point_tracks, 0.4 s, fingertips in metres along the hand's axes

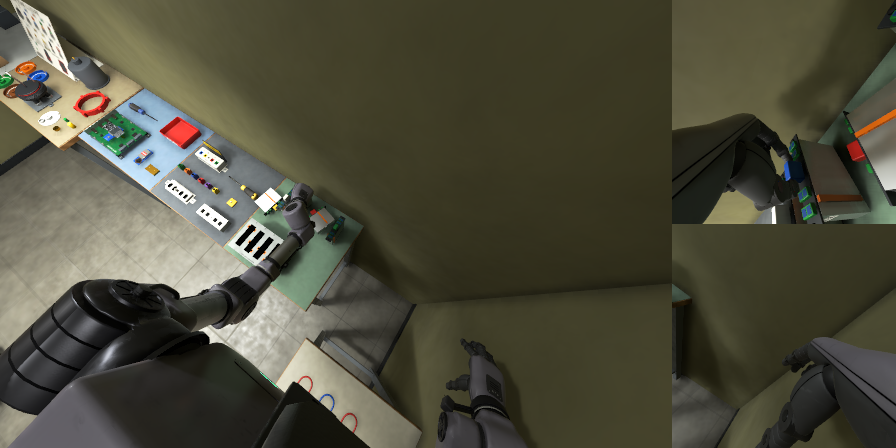R 327 373 594, 0 36 93, 57 -77 30, 96, tips 15 -12 123, 26 105 124, 5 106 125, -16 106 122, -40 102 103. L -152 -112 957, -42 -2 91, -49 84 -21, 10, tips 15 -28 124, 22 -63 126, 5 -44 74, -11 -40 66, -27 -38 59. Base. Camera 1809, 0 -36 -93
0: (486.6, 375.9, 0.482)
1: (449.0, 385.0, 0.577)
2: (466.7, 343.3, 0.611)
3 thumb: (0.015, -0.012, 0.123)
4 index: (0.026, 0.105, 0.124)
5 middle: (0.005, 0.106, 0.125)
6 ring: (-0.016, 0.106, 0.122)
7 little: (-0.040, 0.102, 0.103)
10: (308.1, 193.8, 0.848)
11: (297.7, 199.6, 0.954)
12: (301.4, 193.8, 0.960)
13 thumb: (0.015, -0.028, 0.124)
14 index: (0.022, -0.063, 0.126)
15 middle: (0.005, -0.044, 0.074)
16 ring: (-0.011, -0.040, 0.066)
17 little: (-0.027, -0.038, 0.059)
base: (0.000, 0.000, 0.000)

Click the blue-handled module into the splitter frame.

0: (486.6, 376.0, 0.482)
1: (448.9, 385.0, 0.577)
2: (466.7, 343.3, 0.611)
10: (307.9, 193.0, 0.842)
11: (298.0, 197.9, 0.949)
12: (300.5, 194.1, 0.953)
13 thumb: (0.016, -0.040, 0.121)
14 index: (0.021, -0.051, 0.122)
15 middle: (0.005, -0.044, 0.069)
16 ring: (-0.011, -0.040, 0.061)
17 little: (-0.027, -0.038, 0.055)
